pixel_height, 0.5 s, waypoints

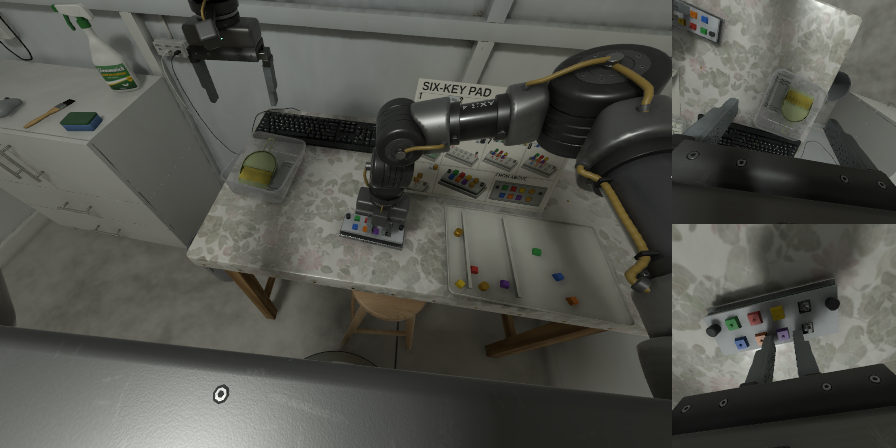R 103 548 355, 0 100 0, 97 0 -25, 24. L -181 278 487, 0 100 0, -100 0 10, 110. Base. Camera 603, 0 83 56, 100 0 0

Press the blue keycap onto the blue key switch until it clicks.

R377224074500500500501 L242095325 B500500500
